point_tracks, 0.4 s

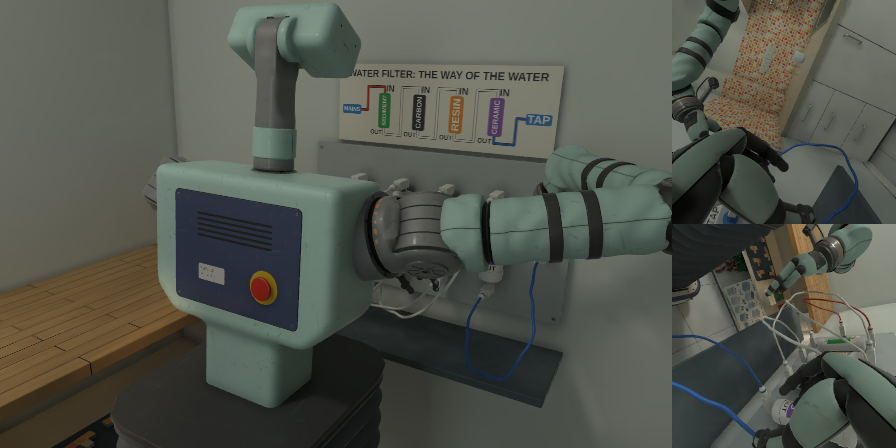R 383 50 1068, 36 76 55, -84 1 54, 27, tips 13 12 104, 13 66 105, 5 37 62. L 174 129 1091, 43 81 41, -81 15 56, 27, tips 13 -12 105, 12 -66 105, 5 -36 63. Camera 1433, 1 -96 -28
0: (518.7, 201.1, 1.002)
1: (541.9, 248.8, 1.055)
2: (517.0, 248.4, 1.080)
3: (0.013, 0.012, 0.104)
4: (0.013, 0.066, 0.105)
5: (0.005, 0.037, 0.062)
10: (398.8, 239.6, 1.042)
11: (411.2, 287.8, 1.104)
12: (432.1, 285.9, 1.078)
13: (0.013, -0.012, 0.105)
14: (0.012, -0.066, 0.105)
15: (0.005, -0.036, 0.063)

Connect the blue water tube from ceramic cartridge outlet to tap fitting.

0: (521.1, 198.3, 0.984)
1: (544.5, 247.2, 1.036)
2: (519.0, 246.7, 1.062)
4: (0.013, 0.067, 0.105)
10: (360.7, 227.8, 1.042)
11: (374.7, 276.9, 1.104)
12: (395.0, 274.9, 1.077)
14: (0.012, -0.067, 0.105)
15: (0.006, -0.036, 0.062)
